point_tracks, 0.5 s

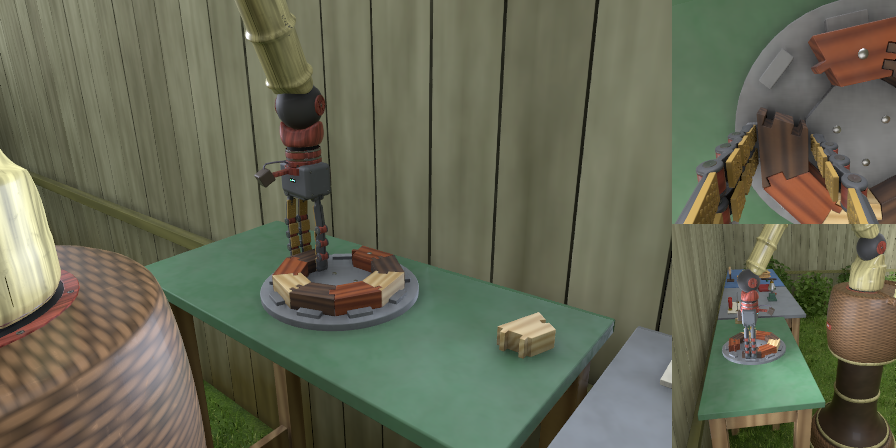R -47 58 978, 5 94 33, 59 23 -77, 56. Base. Camera 416, -5 -94 -33
0: (305.4, 192.6, 0.939)
1: (299.0, 248.4, 1.008)
2: (321.4, 259.7, 0.949)
base: (0.000, 0.000, 0.000)

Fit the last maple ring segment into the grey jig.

0: (304.9, 185.0, 0.935)
1: (296.9, 240.8, 1.008)
2: (322.9, 253.4, 0.940)
